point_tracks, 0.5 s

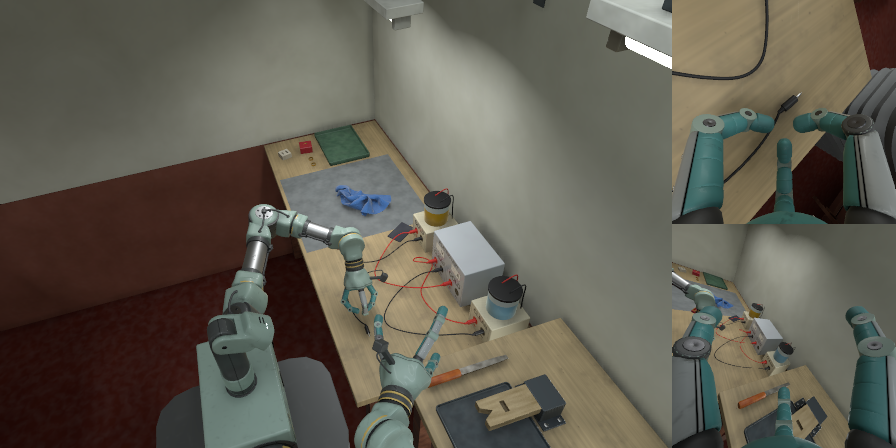R 163 214 943, 36 -59 72, 93 20 -31, 142, tips 0 -82 147, 71 41 147, -71 41 147. L 88 286 1525, 19 97 18, 15 15 -98, 24, tips 0 20 133, 18 -11 133, -18 -10 132. Base. Camera 1285, -8 -74 -67
0: (401.3, 380.4, 0.857)
1: (378.0, 319.8, 0.968)
2: (458.3, 341.5, 0.918)
3: (0.000, -0.082, 0.147)
4: (0.071, 0.041, 0.147)
5: (-0.071, 0.041, 0.147)
10: (355.9, 276.4, 1.504)
11: (364.0, 314.1, 1.504)
12: (361.1, 309.5, 1.547)
13: (0.000, 0.020, 0.133)
14: (0.018, -0.011, 0.133)
15: (-0.018, -0.010, 0.132)
base: (0.000, 0.000, 0.000)

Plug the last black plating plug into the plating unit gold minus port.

10: (358.5, 287.3, 1.505)
11: (367.0, 324.8, 1.505)
12: (363.9, 319.9, 1.549)
14: (0.018, -0.011, 0.132)
15: (-0.017, -0.010, 0.132)
